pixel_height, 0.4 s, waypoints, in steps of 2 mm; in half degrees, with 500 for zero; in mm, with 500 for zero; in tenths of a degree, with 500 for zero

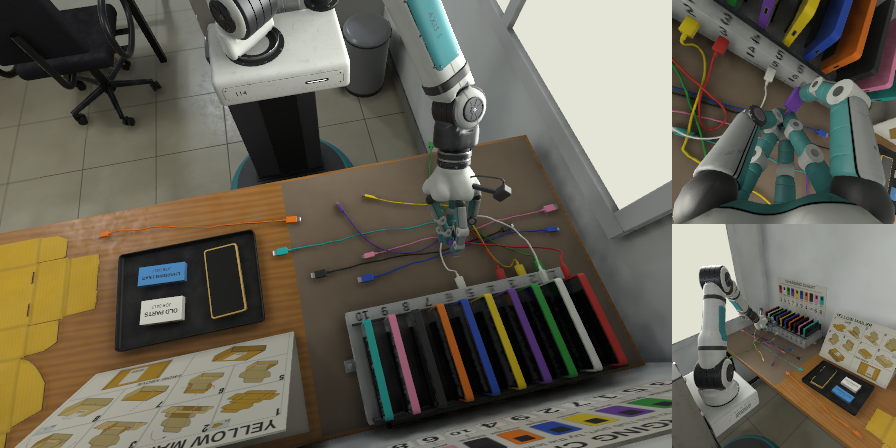R 215 659 250, 5 75 -66, -97 19 14, 0, tips 0 -9 146, 41 -14 146, 7 -3 148, 0 6 150, -8 -2 151. Base. Camera 1599, -2 92 39, 100 2 0

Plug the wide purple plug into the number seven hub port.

R424256440502488503503t500509495i491504497m486493492r508483490l518505491 B500500500
